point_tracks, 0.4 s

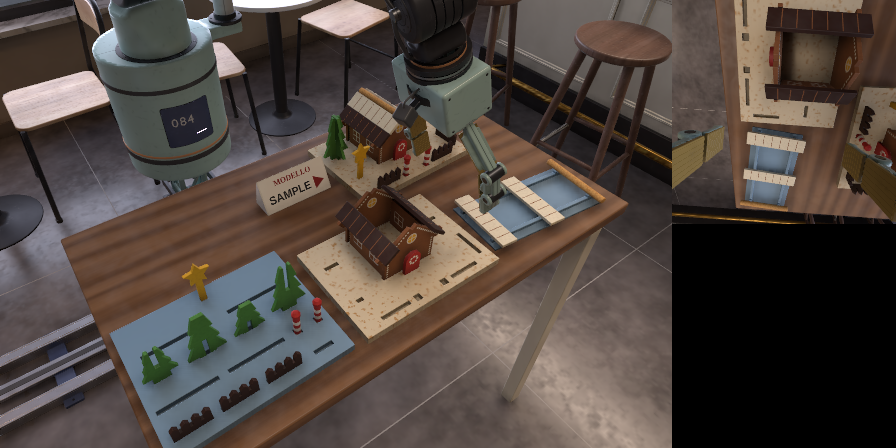R 201 -83 883, 26 56 78, -51 -61 61, 164. Base. Camera 723, -1 -71 -70
0: (446.0, 124.9, 0.789)
1: (489.8, 206.3, 0.827)
2: (419.5, 147.0, 0.939)
base: (0.000, 0.000, 0.000)

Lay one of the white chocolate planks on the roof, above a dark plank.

0: (496.5, 127.7, 0.850)
1: (522.1, 212.1, 0.879)
2: (454.6, 155.0, 0.995)
